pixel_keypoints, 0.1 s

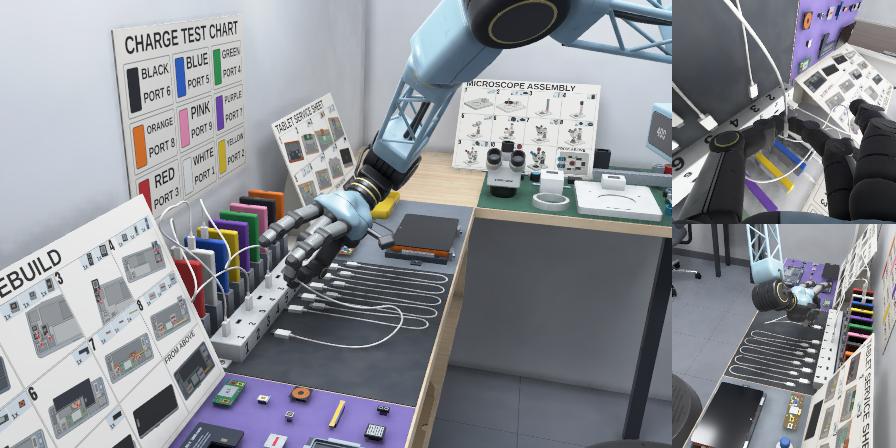R -68 84 1087, -61 72 -33, -16 -52 -84, 0, tips 0 -10 174, 30 94 176, 0 13 177, -30 95 176. Base. Camera 574, 1 -93 -36

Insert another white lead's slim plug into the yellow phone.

R505484497462563495458553497t500521489i500500500m500466481r500500500 B500500500
